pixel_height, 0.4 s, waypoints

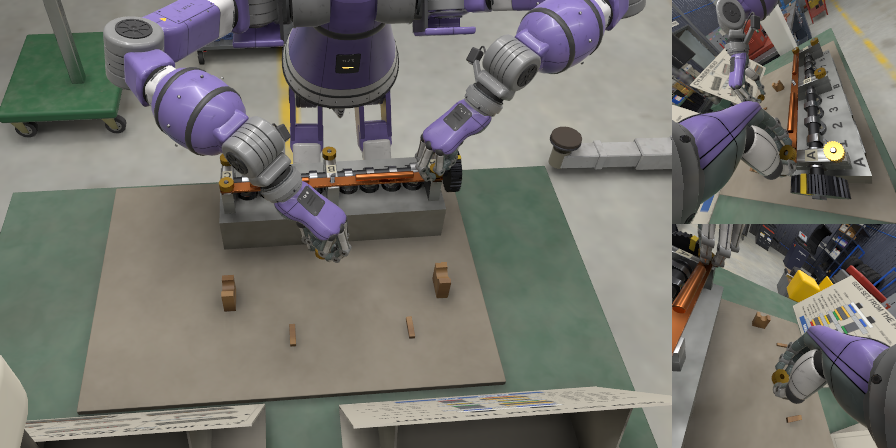R -12 870 695, 0 100 -1, 91 0 -41, 18, tips 14 30 124, 24 63 126, 6 63 125, -10 42 56. L 189 842 856, 0 100 1, 86 -1 51, 22, tips 15 -27 125, 24 -64 126, 6 -65 126, -10 -41 65. Base. Camera 1001, 1 76 65, 100 -1 0

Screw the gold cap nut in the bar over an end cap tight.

R326206164501475499485t501510497i499493498m500496499r500500500 L436166160500510501482t500490497i499506498m500506498r500500498
